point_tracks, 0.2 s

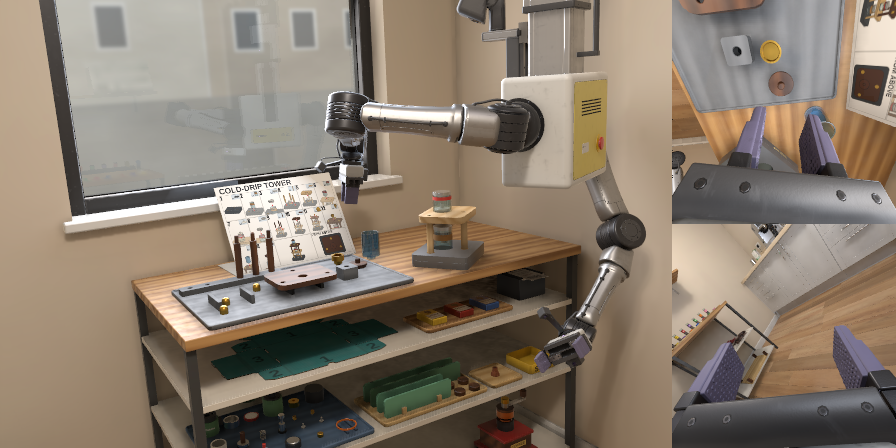R 538 320 1531, -57 16 -81, -68 46 57, 94. L 40 -76 1907, -7 98 18, -21 -19 96, 37. Base. Camera 1344, -6 -98 -21
0: (571.8, 340.5, 1.629)
1: (579.9, 347.6, 1.499)
2: (538.1, 363.7, 1.564)
10: (351.3, 157.7, 1.886)
11: (346.2, 196.3, 1.935)
12: (350.6, 199.2, 1.880)
base: (0.000, 0.000, 0.000)

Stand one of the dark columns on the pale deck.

0: (571.9, 340.6, 1.628)
1: (580.0, 347.6, 1.499)
2: (538.2, 363.8, 1.564)
10: (335.5, 162.3, 1.880)
11: (330.0, 200.8, 1.929)
12: (333.1, 203.9, 1.873)
